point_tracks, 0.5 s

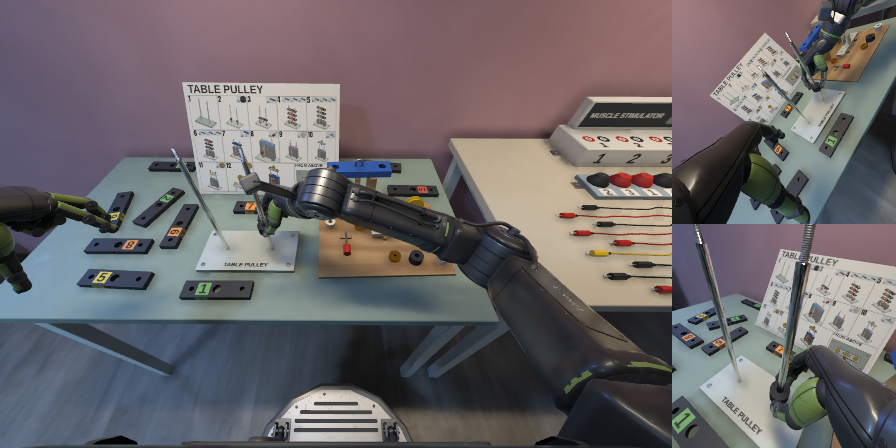R -154 1 551, -49 65 59, -25 -75 61, 25, tips 14 25 124, 23 65 126, 6 65 125, -10 43 56, -22 42 51. L -395 41 370, 0 66 75, -44 68 -60, 96, tips 15 12 123, 24 -105 124, 6 -106 125, -10 -40 66, -21 -39 60. Base. Head 0 49. Camera 518, 0 -66 -75
0: (285.5, 183.0, 0.481)
1: (265.9, 231.1, 0.538)
2: (264.2, 215.9, 0.565)
3: (0.014, 0.025, 0.124)
4: (0.023, 0.065, 0.126)
5: (0.006, 0.065, 0.125)
6: (-0.010, 0.043, 0.056)
7: (-0.022, 0.042, 0.051)
10: (-19.5, 188.6, 0.280)
11: (20.4, 283.1, 0.335)
12: (105.6, 224.2, 0.404)
13: (0.015, 0.012, 0.123)
14: (0.024, -0.105, 0.124)
15: (0.006, -0.106, 0.125)
16: (-0.010, -0.040, 0.066)
17: (-0.021, -0.039, 0.060)
base: (0.000, 0.000, 0.000)
head: (0.001, 0.848)

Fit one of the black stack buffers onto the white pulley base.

0: (290.8, 208.7, 0.535)
1: (272.2, 247.4, 0.596)
2: (271.0, 237.6, 0.614)
3: (0.015, 0.036, 0.121)
4: (0.023, 0.059, 0.124)
5: (0.006, 0.060, 0.124)
6: (-0.010, 0.044, 0.055)
7: (-0.021, 0.042, 0.051)
10: (-19.5, 188.6, 0.280)
11: (20.5, 283.0, 0.335)
12: (105.5, 224.2, 0.404)
14: (0.023, -0.106, 0.124)
16: (-0.010, -0.040, 0.067)
17: (-0.021, -0.038, 0.061)
